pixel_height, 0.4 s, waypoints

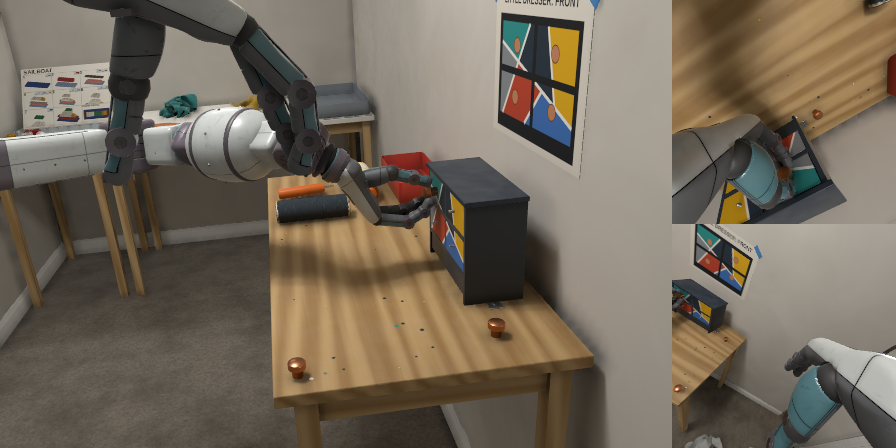R -111 122 458, 0 100 0, 99 0 10, 119, tips 21 -14 152, 30 130 154, 6 130 155. L 138 381 1064, 99 0 12, -1 -100 6, 16, tips 23 -39 153, 34 -75 154, 9 -77 154. Base. Camera 536, -3 38 93, 100 7 0

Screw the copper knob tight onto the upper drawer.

R208156414t500500500 L422192153557501506485t498484495i498507498m500505498 B500500500
